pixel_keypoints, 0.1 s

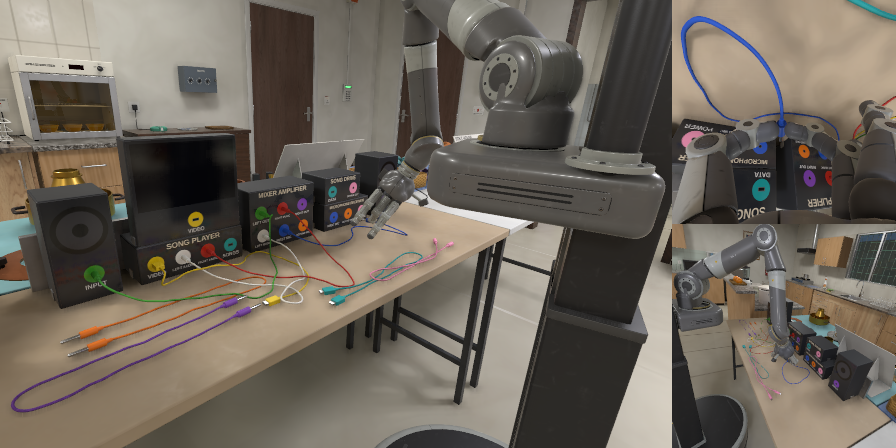R 117 -11 1173, -50 77 40, -37 22 -90, 6, tips 0 -18 158, 30 104 172, 0 11 161, -30 105 171. Base. Camera 437, 4 -95 -32

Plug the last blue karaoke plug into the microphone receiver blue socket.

R550452501530496505528497513t500517488i500498501m500474482r500498501 B500500500
